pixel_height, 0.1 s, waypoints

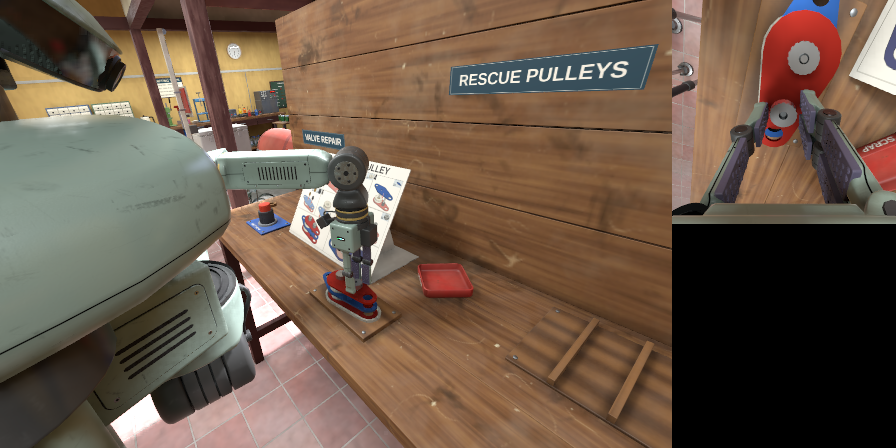R 12 385 532, 0 100 0, 58 0 81, 32. Base. Camera 467, -4 42 91, 100 8 0

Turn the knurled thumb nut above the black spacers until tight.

R355279083500489500499 B500500500
